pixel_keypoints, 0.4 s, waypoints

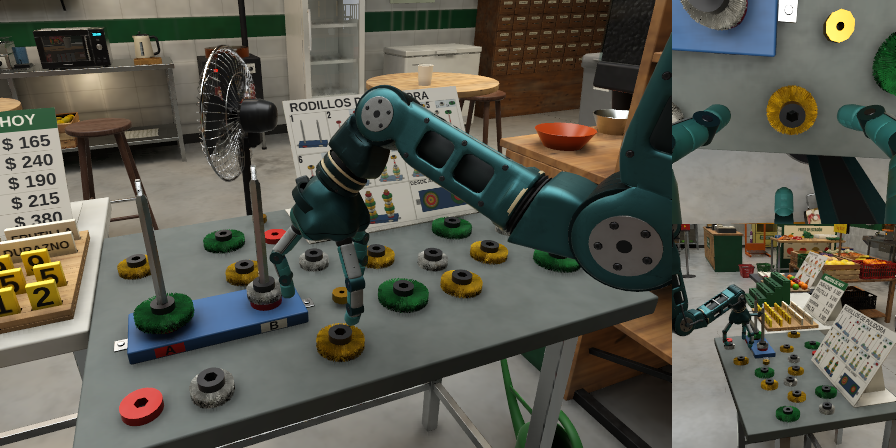R -5 89 641, 2 91 42, 99 2 -10, 102, tips 0 -59 152, 51 30 152, -51 30 152. Base. Camera 452, -2 -91 -42

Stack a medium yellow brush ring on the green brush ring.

R502527545459636542548643542t500501500i501500500m500500500 B500500500
